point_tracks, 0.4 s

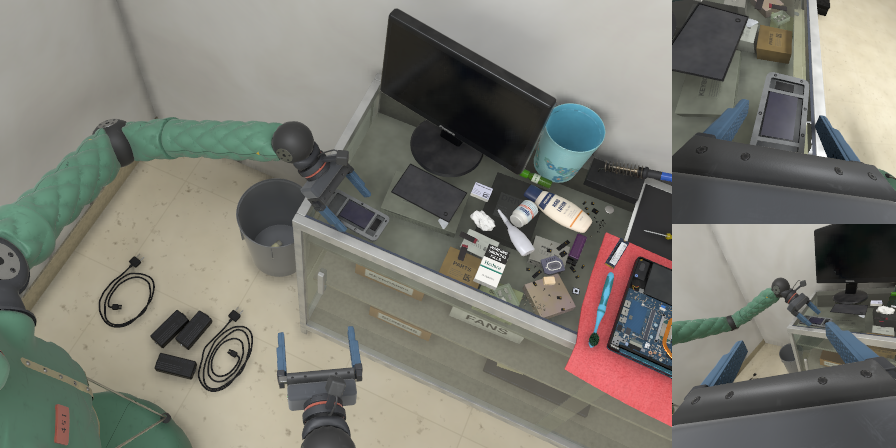R -34 197 1221, -10 -78 62, 99 -8 7, 110. L 37 -33 1569, 61 67 42, -53 74 -41, 94. Camera 2156, 2 -47 -88
0: (321.9, 401.6, 1.147)
1: (277.9, 340.2, 1.217)
2: (352.8, 333.6, 1.226)
10: (318.2, 170.6, 1.518)
11: (338.3, 227.5, 1.545)
12: (365.0, 189.8, 1.592)

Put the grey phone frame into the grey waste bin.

0: (321.6, 401.8, 1.146)
1: (277.7, 340.3, 1.217)
2: (352.6, 333.8, 1.226)
10: (319.3, 173.8, 1.524)
11: (339.4, 230.3, 1.552)
12: (365.9, 192.7, 1.598)
